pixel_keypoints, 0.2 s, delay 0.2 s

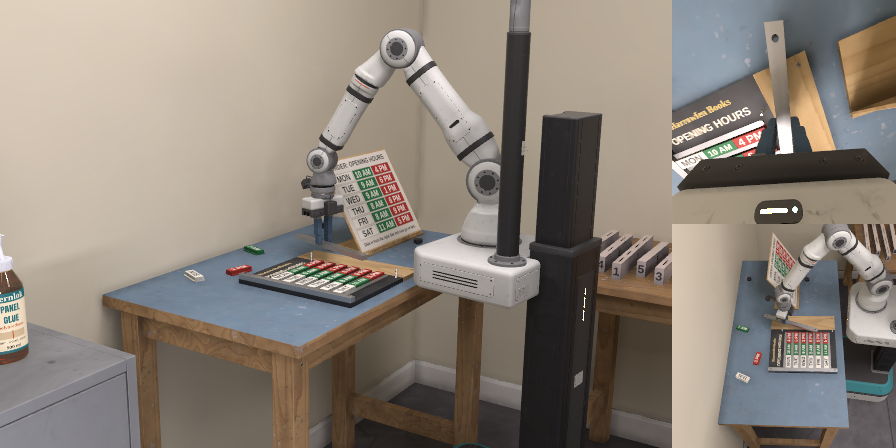R -35 42 2357, 1 97 23, 79 -15 60, 20. Base. Camera 669, 0 -97 -24

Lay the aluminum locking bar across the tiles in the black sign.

R505467471503533473507530470 B500500500
